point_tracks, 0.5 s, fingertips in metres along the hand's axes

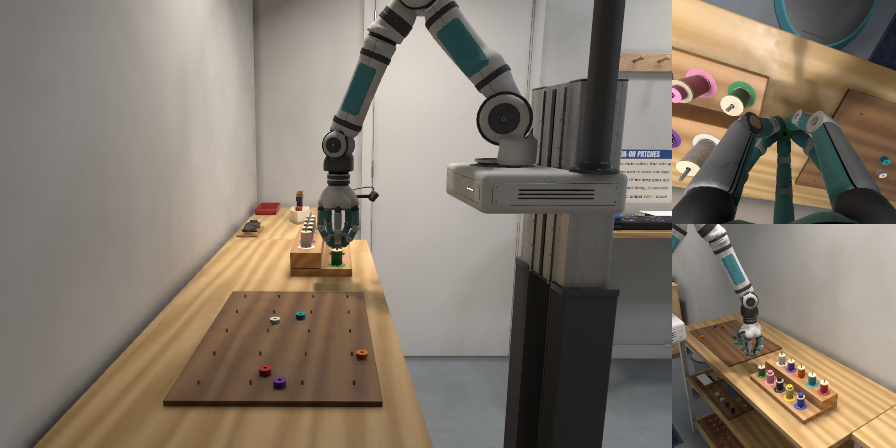R 6 46 1352, 0 99 17, -60 13 -79, 16, tips 0 -14 147, 15 -4 146, 10 14 147, -10 13 147, -14 -5 146. Base. Camera 396, 1 -98 -18
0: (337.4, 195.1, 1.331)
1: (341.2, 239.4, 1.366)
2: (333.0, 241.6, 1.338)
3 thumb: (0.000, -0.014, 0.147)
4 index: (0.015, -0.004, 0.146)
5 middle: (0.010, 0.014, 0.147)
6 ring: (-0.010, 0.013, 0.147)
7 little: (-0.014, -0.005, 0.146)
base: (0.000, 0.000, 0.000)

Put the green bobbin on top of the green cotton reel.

0: (336.5, 191.5, 1.406)
1: (338.6, 233.8, 1.436)
2: (334.0, 235.0, 1.420)
3 thumb: (0.000, -0.007, 0.143)
4 index: (0.007, -0.002, 0.142)
5 middle: (0.004, 0.006, 0.142)
6 ring: (-0.003, 0.004, 0.141)
7 little: (-0.006, -0.001, 0.141)
